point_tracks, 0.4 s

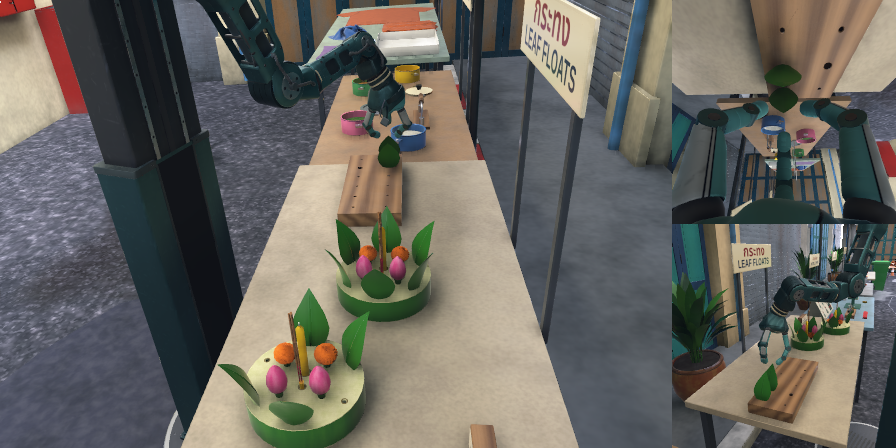R 136 -251 1375, 11 54 84, -82 -43 38, 44, tips 0 -30 152, 26 15 152, -26 15 152. Base. Camera 629, -8 -86 -50
0: (385.1, 93.6, 1.274)
1: (397.1, 131.9, 1.362)
2: (376.3, 123.3, 1.387)
3: (0.000, -0.030, 0.152)
4: (0.026, 0.015, 0.152)
5: (-0.026, 0.015, 0.152)
base: (0.000, 0.000, 0.000)

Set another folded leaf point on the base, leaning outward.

0: (385.4, 97.9, 1.297)
1: (397.7, 135.0, 1.385)
2: (377.1, 126.8, 1.410)
3: (0.000, -0.030, 0.153)
